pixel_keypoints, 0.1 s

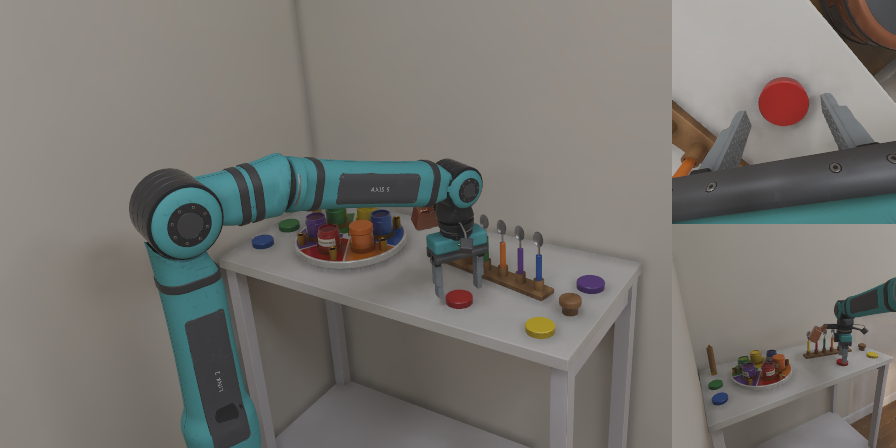R 247 125 1552, 10 90 42, -95 22 -24, 74. Base. Camera 1690, -11 -90 -42

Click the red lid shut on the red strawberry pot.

R619525505 B500500500
